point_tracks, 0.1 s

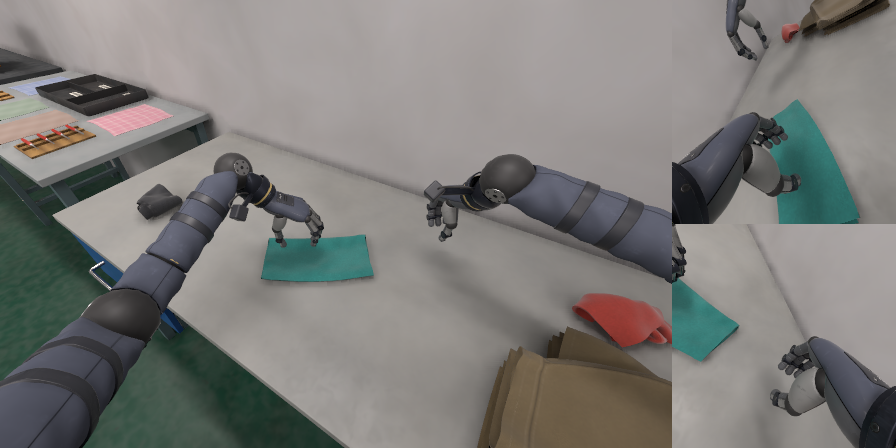R 226 10 642, 0 74 67, -14 -66 74, 32, tips 15 24 124, 21 70 125, 4 70 125, -13 71 122, -28 73 109. L -90 42 700, 3 74 67, -99 9 -5, 56, tips 15 -11 124, 21 -82 126, 4 -83 125, -12 -83 121, -28 -85 109. Base. Head 0 42. Camera 1388, 0 -74 -67
0: (452.2, 181.8, 0.561)
1: (442.3, 235.6, 0.623)
2: (432.9, 219.8, 0.661)
3: (0.015, 0.024, 0.124)
4: (0.021, 0.070, 0.125)
5: (0.004, 0.070, 0.125)
6: (-0.013, 0.071, 0.122)
7: (-0.028, 0.073, 0.109)
10: (290.6, 200.7, 0.619)
11: (281.5, 241.8, 0.698)
12: (313.2, 238.9, 0.701)
13: (0.015, -0.011, 0.124)
14: (0.021, -0.082, 0.126)
15: (0.004, -0.083, 0.125)
16: (-0.012, -0.083, 0.121)
17: (-0.028, -0.085, 0.109)
base: (0.000, 0.000, 0.000)
head: (-0.001, 0.731)

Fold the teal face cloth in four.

0: (452.7, 181.7, 0.559)
1: (442.9, 235.8, 0.620)
2: (433.4, 220.0, 0.658)
5: (0.004, 0.070, 0.126)
6: (-0.013, 0.070, 0.122)
7: (-0.027, 0.072, 0.109)
10: (291.8, 201.2, 0.620)
11: (282.5, 242.1, 0.698)
12: (314.1, 239.7, 0.701)
13: (0.015, -0.012, 0.124)
